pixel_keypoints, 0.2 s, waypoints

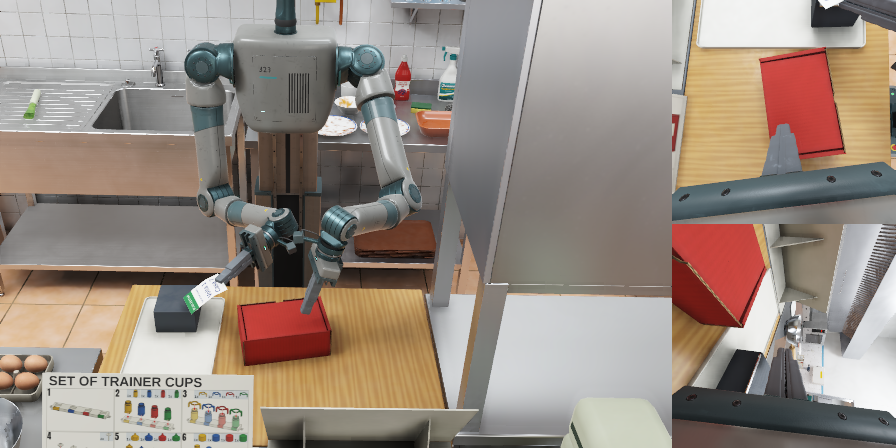R -306 150 1853, -60 59 -54, -20 -76 -62, 0. L -77 217 1784, -33 85 42, -21 -50 84, 0. Base. Camera 1264, 3 -85 -53

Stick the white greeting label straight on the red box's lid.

R415540502394587495392583498 L484567500469620502470629498 B500500500
